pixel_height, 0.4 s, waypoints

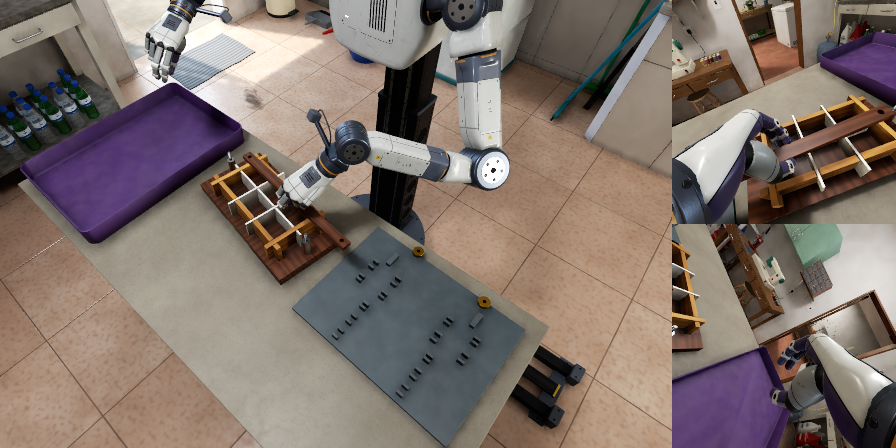R -441 618 944, -41 88 -24, -12 -31 -94, 37, tips 15 21 124, 24 72 125, 6 73 125, -10 40 66, -21 39 60. L -113 765 653, -27 91 31, 76 0 65, 20, tips 15 -30 124, 23 -65 125, 6 -65 125, -10 -43 56, -22 -41 51. Base. Camera 905, -1 80 60, 100 1 0

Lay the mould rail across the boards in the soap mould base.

R165072286500500500501t500500500i500500500m500499500r500500500l501500499 L264183135500503501486t501490497i499504499m500505498r500500500l500500500
